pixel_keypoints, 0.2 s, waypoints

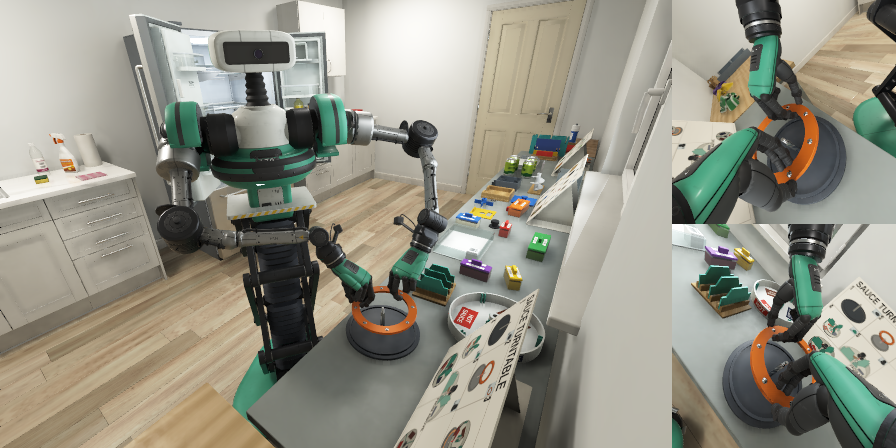R 60 213 880, 2 90 44, 94 13 -31, 17, tips 15 30 124, 24 61 125, 6 62 125, -10 43 56, -22 42 51. L 187 195 897, 6 89 44, 75 -33 57, 17, tips 15 -29 124, 25 -62 125, 7 -61 125, -10 -43 56, -22 -42 50. Base. Camera 674, -4 -90 -43

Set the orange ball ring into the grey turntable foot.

R521573524517624519525626525t502519494i498490497m500491496r500500500l501500500 L565562522566610516562616526t502481494i498510496m499511495r500501500l500500500 B500500500
